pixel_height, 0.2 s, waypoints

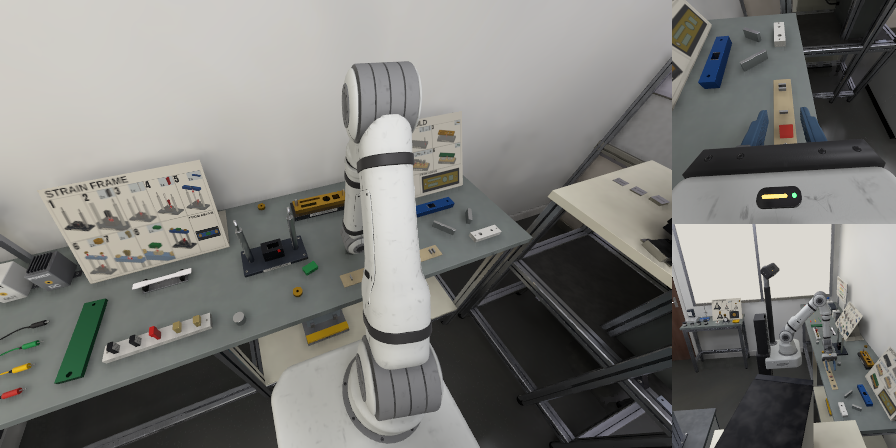R 223 655 483, 77 58 27, 35 -3 -94, 46. Base. Camera 734, 0 75 67, 100 0 0

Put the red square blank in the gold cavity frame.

R406249073 B500500500
